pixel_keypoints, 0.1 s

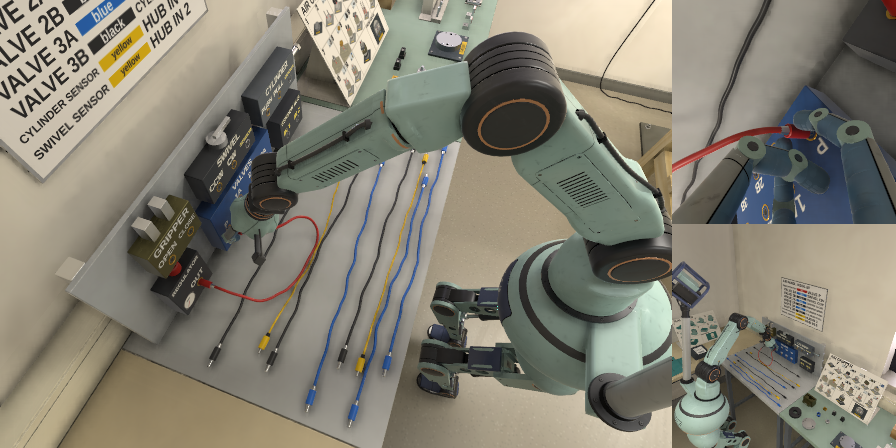R -198 18 812, -40 33 85, -85 -49 -21, 28, tips 0 28 102, 16 9 147, -17 10 147. Base. Camera 787, 1 -51 -86

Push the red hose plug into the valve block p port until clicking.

R424482498422522499400503498t500500499i500500500m500500500 B500500500
